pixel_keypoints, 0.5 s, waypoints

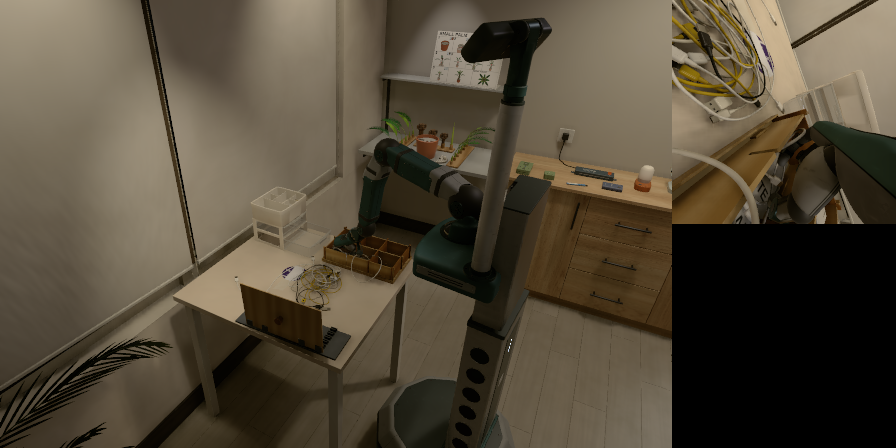R 38 128 2003, 13 59 79, -93 -19 30, 22, tips 8 17 120, 21 63 117, 6 45 63. Base. Camera 1151, 0 -86 -51

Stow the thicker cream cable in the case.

R502503466511529468499525469t497494503i500505503m500500500 B500500500
